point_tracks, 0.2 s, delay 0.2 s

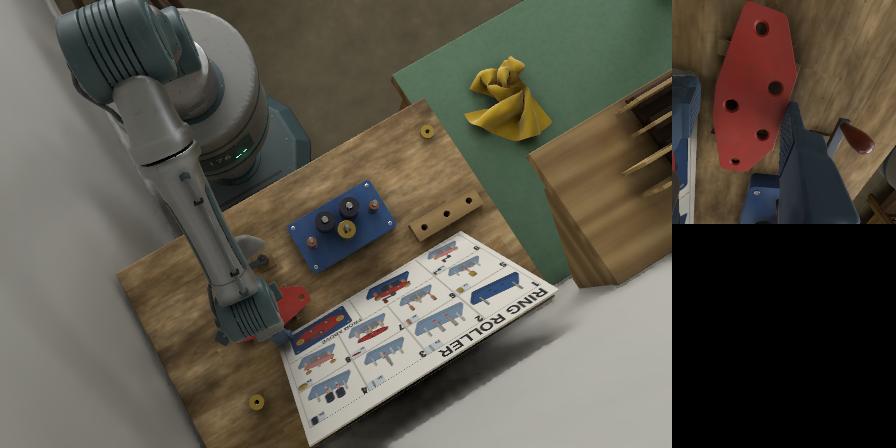R -143 141 995, -7 8 99, -50 -86 3, 77. Camera 1033, 0 -18 -98
0: (254.4, 302.0, 0.876)
1: (272.2, 319.5, 0.994)
2: (246.9, 275.2, 0.997)

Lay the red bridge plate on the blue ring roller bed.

0: (254.4, 302.5, 0.876)
1: (268.6, 313.4, 0.995)
2: (250.5, 282.0, 0.996)
